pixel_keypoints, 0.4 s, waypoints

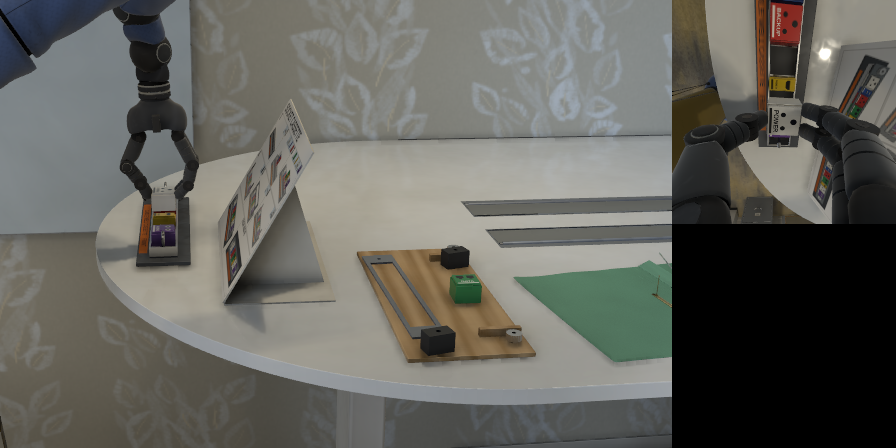R -333 -68 1915, 3 95 32, 99 -8 13, 39, tips 0 -31 176, 15 30 178, -15 30 178. Base. Camera 1728, 2 -95 -32

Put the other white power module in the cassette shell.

R322366502316457503339455502t500526491i500479494m500479494 B500500500
